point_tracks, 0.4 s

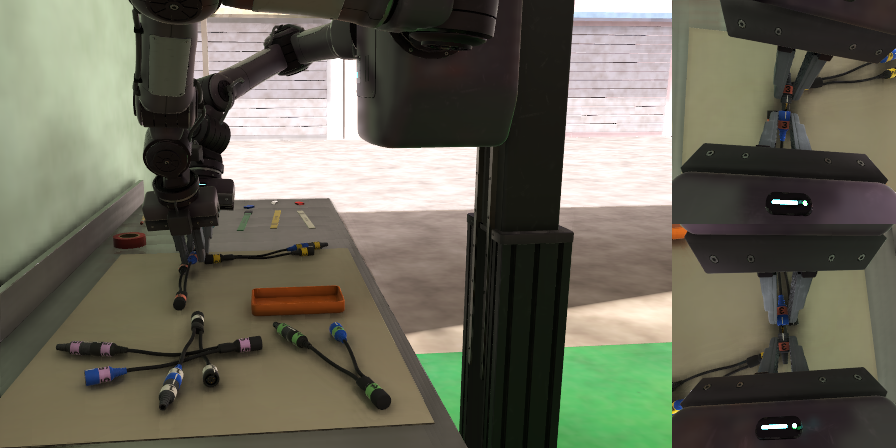R -241 40 1118, -3 98 -21, -100 -5 -7, 15. L -240 50 1073, 4 78 63, 100 -8 4, 16. Base. Camera 1136, 0 -98 -22
0: (202.3, 179.9, 1.143)
1: (207.0, 246.4, 1.119)
2: (187.0, 245.4, 1.117)
10: (178.1, 195.5, 0.997)
11: (202.6, 252.1, 1.073)
12: (180.8, 254.0, 1.072)
base: (0.000, 0.000, 0.000)

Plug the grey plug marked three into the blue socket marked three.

0: (201.8, 181.1, 1.137)
1: (201.7, 247.7, 1.111)
2: (190.1, 247.1, 1.110)
10: (178.0, 195.5, 0.997)
11: (197.6, 252.5, 1.073)
12: (185.6, 253.5, 1.072)
